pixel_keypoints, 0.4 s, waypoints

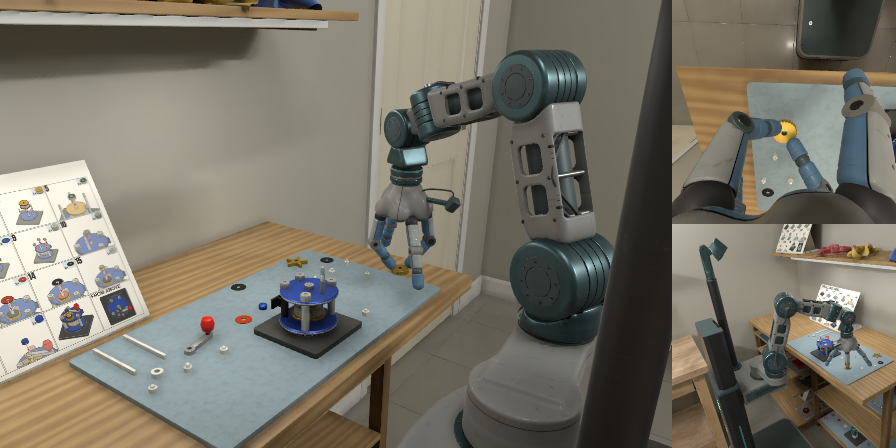R 126 72 1147, -2 94 33, -98 5 -20, 17, tips 0 -17 156, 104 0 153, 0 18 156, -105 0 152. Base. Camera 507, 2 -95 -32

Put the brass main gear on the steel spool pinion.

R542442427544537427533538430t500509495i496500502m500484491r504500502 B500500500
